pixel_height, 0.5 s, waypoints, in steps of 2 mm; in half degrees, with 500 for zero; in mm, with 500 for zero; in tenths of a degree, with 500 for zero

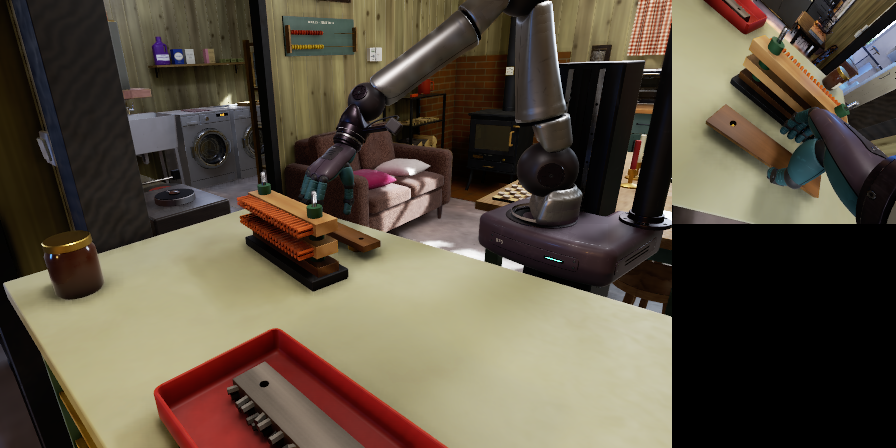R -17 284 813, 0 100 0, -76 0 -65, 58, tips 15 10 124, 21 83 125, 4 83 126, -13 83 122, -27 85 109. Base. Camera 1294, -1 35 94, 100 4 0

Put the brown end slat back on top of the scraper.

R333219498500499500498t500501500i500499500m500499500r500499500l500499500 B500500500
